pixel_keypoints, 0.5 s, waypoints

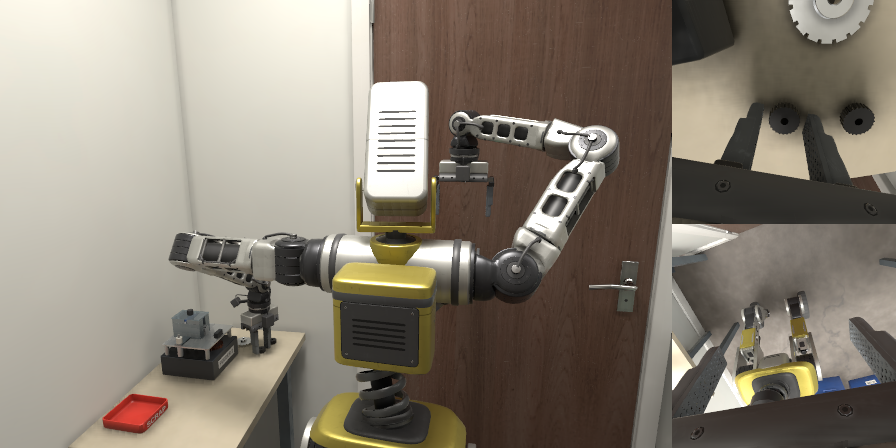R 308 -33 1175, 2 97 23, 96 4 -29, 110. L -226 372 1457, 2 97 23, 61 -19 77, 36. Base. Camera 707, -2 -97 -23

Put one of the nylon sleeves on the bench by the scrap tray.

R626405500 L388570442399627435382632452 B500500500
